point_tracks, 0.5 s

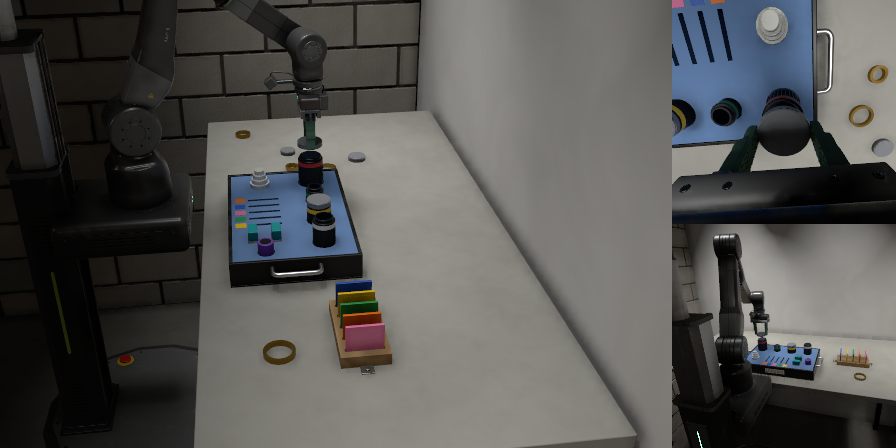R -63 -203 1883, 1 87 49, -12 -48 87, 59. Base. Camera 903, -1 -87 -49
0: (307.2, 90.1, 1.825)
1: (310.1, 144.6, 1.849)
2: (307.0, 131.8, 1.917)
base: (0.000, 0.000, 0.000)

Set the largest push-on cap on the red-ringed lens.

0: (307.9, 97.4, 1.832)
1: (310.7, 150.7, 1.860)
2: (307.9, 139.4, 1.920)
